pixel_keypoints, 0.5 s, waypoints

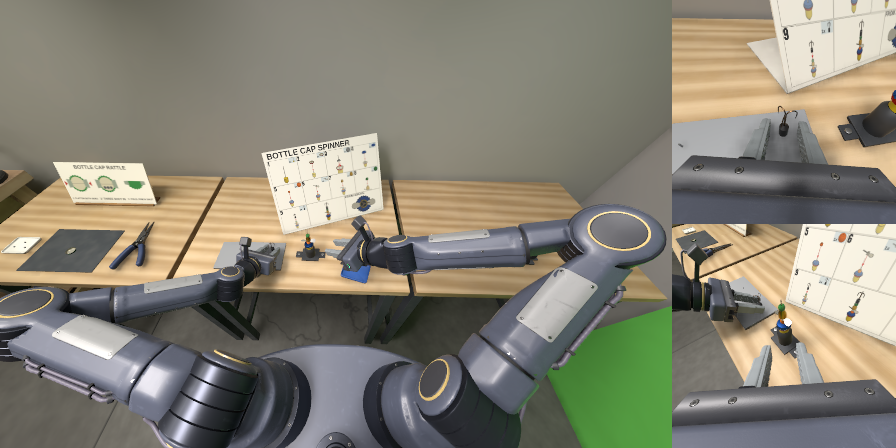R -7 69 660, -67 1 74, 57 -63 52, 31. L -226 90 786, 22 -29 93, 97 20 -16, 34. Base. Camera 685, 0 -64 -77

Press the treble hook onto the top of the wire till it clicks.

R528538500 L416560500438538503432536496 B500500500
